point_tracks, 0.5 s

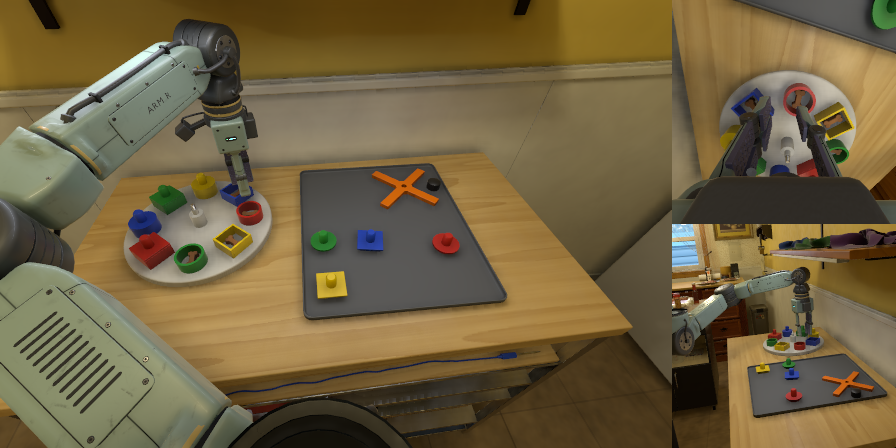R -192 -87 620, -1 70 72, 34 68 -65, 32. Base. Head -7 45. Camera 1347, 0 -70 -71
0: (227.5, 126.4, 0.534)
1: (239.8, 173.2, 0.637)
2: (243.4, 188.1, 0.603)
base: (0.000, 0.000, 0.000)
head: (-0.126, 0.793)

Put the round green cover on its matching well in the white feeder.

0: (297.6, 157.9, 0.501)
1: (299.4, 202.3, 0.604)
2: (306.7, 219.7, 0.569)
